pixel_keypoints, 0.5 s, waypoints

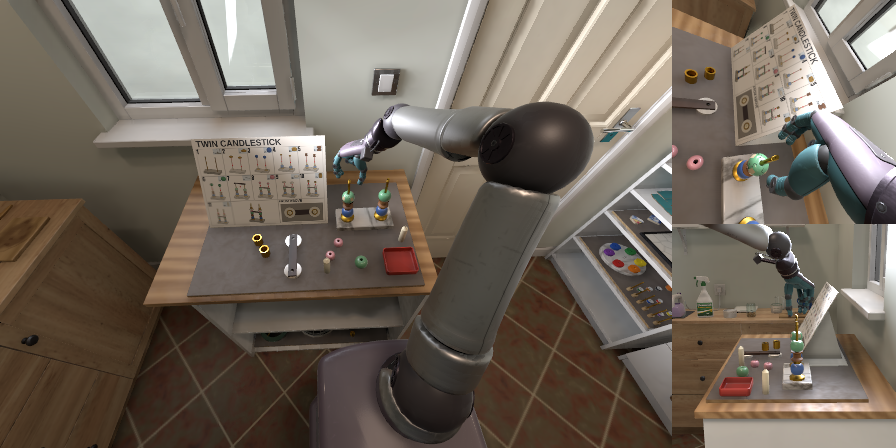R 42 -142 784, 0 62 78, -84 -42 33, 54, tips 14 12 124, 24 81 126, 7 81 126, -10 41 66, -21 39 60. Base. Head -4 52. Camera 753, 0 -62 -78

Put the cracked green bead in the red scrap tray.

R513410582521461574501448571t500500500i500500500m500500500r500500500l500500500 B500500500
